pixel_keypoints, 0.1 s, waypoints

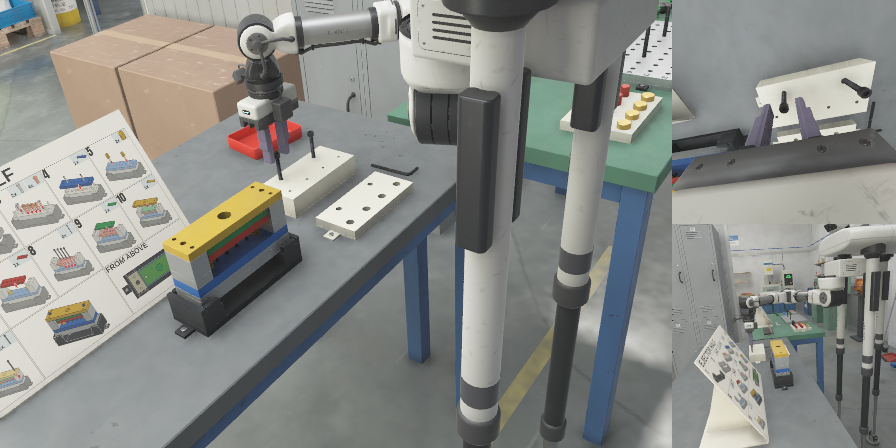R -113 -137 1286, 10 82 56, 60 -50 62, 32. Base. Camera 698, -10 -82 -56

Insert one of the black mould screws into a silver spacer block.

R430304500437395508444388492 B500500500
